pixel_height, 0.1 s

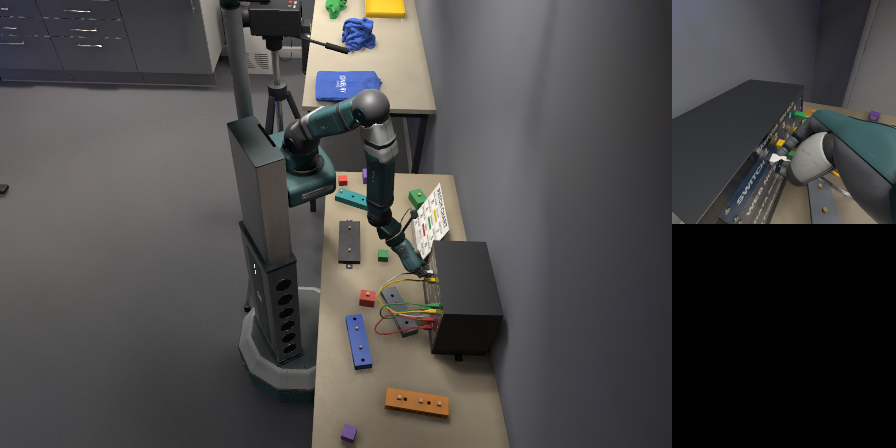R 309 1233 972, 67 74 10, 7 8 -99, 0, tips 12 39 123, 15 61 125, 7 45 63. Base. Camera 1423, 1 73 69, 100 -2 0

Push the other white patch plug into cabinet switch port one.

R431269189499498499500t509540476i510457473 B500500500
